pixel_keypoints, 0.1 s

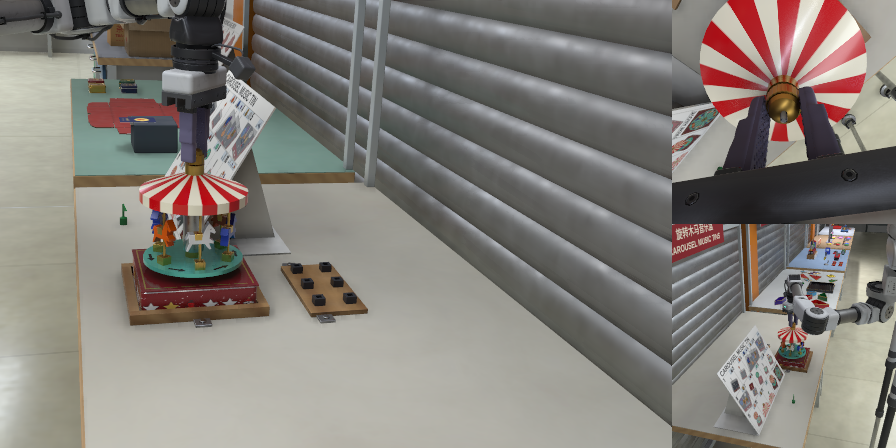R -208 -106 1177, -7 95 31, -31 28 -91, 25. Base. Camera 509, 7 -95 -31

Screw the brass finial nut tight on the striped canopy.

R361270500363391490355394510 B500500500
